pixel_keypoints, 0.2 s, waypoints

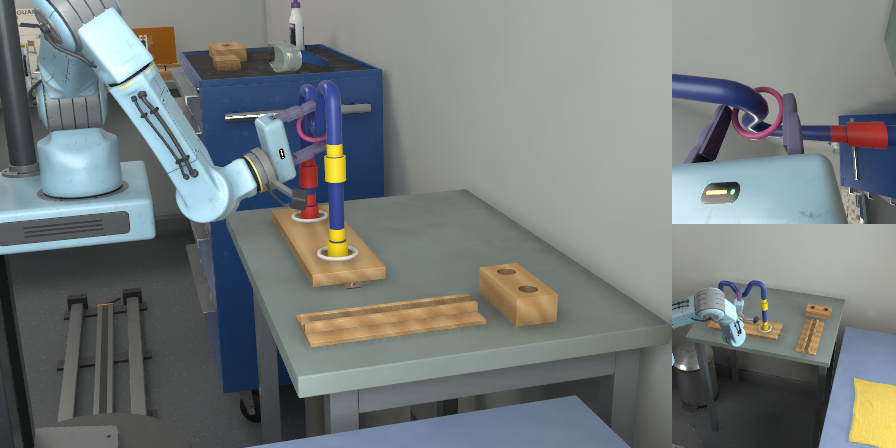R -29 -127 1370, 86 -42 30, 19 79 58, 62. Base. Camera 461, -3 -95 -30

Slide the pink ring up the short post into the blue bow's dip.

R418435491477354498490419489 B500500500
